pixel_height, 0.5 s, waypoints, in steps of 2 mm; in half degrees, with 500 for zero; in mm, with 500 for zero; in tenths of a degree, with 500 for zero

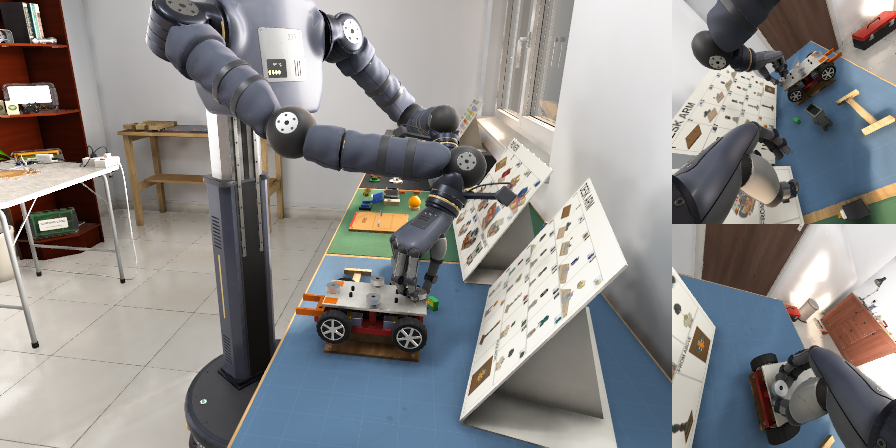R 141 361 693, 0 100 -1, -82 0 -57, 18, tips 14 31 124, 24 66 126, 6 64 125, -10 43 56, -22 42 51. L 231 321 989, 0 100 0, 7 0 100, 37, tips 14 -20 125, 23 -73 125, 7 -73 125, -10 -40 66, -21 -39 59. Base. Camera 1216, 0 33 94, 100 0 0

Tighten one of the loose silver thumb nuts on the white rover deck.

R419287429501421500517t501491500i500507500m500510501r500499504l501497504 L437212448500499500501t500500500r500500500l500500500 B500500500
